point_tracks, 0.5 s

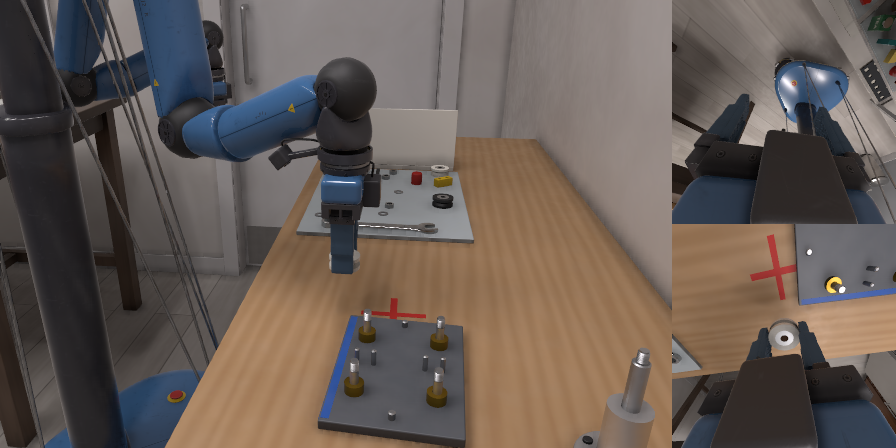R 12 43 784, 0 92 39, -13 39 -91, 41. L -303 -234 1447, 0 92 38, 47 34 -82, 94. Base. Camera 427, 0 -92 -38
0: (344.1, 170.5, 0.736)
1: (346.1, 245.5, 0.811)
2: (341.0, 265.2, 0.756)
10: (209.9, 80.7, 1.401)
11: (220.9, 134.3, 1.400)
12: (207.5, 124.9, 1.494)
base: (0.000, 0.000, 0.000)

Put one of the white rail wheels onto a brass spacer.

0: (352.9, 209.8, 0.610)
1: (353.6, 297.3, 0.679)
2: (349.1, 320.3, 0.633)
10: (210.0, 80.7, 1.401)
11: (220.9, 134.4, 1.400)
12: (207.5, 124.9, 1.493)
